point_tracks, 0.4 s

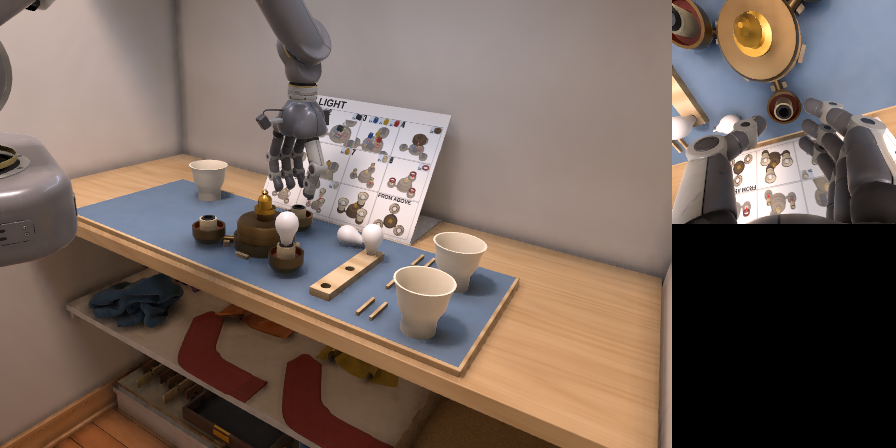R -77 -86 1050, -6 93 37, -60 -33 73, 47, tips 0 -36 176, 30 34 178, 0 34 178, -30 34 178. Base. Camera 440, 6 -92 -38
0: (300.4, 126.0, 1.005)
1: (307.3, 187.0, 1.025)
2: (290.1, 178.3, 1.074)
3: (0.000, -0.036, 0.176)
4: (0.030, 0.034, 0.178)
5: (0.000, 0.034, 0.178)
6: (-0.030, 0.034, 0.178)
base: (0.000, 0.000, 0.000)

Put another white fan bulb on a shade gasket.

0: (300.3, 125.9, 1.004)
1: (310.6, 186.1, 1.031)
2: (286.8, 179.0, 1.068)
